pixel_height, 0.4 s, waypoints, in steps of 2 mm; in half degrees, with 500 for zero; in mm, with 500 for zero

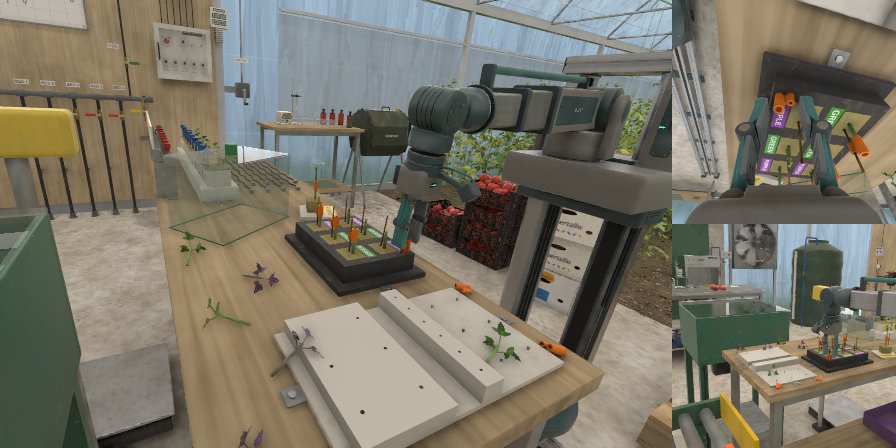R 149 238 593, -6 100 6, -72 -1 -69, 33. Camera 1174, 2 35 94, 100 -7 0

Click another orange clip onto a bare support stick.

R405243461493503493500
